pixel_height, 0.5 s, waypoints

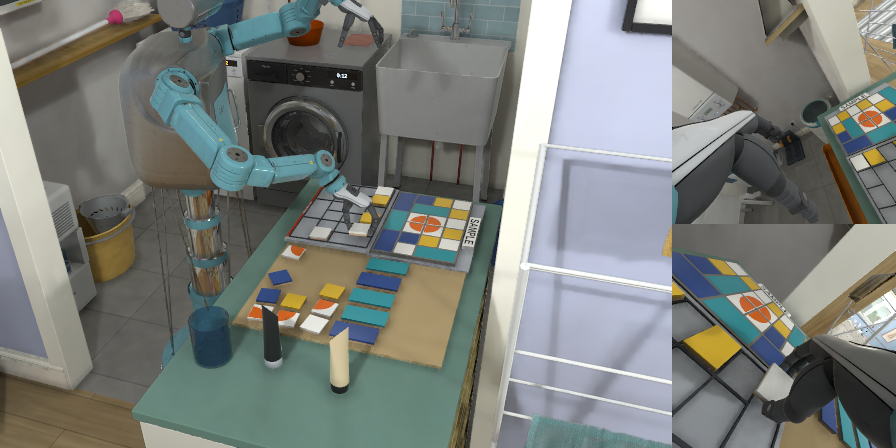R 60 1016 1642, 6 100 -6, 95 -7 -29, 48, tips 15 15 125, 21 79 125, 4 79 125. L 67 587 2004, 0 100 0, -100 0 4, 96, tips 15 12 123, 21 -106 124, 4 -106 125. Base. Camera 1084, -1 52 85, 100 1 0

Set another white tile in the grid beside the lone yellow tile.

R364219064499501498485t500516497i500490499m500494499 L359043497500500500500 B500500500
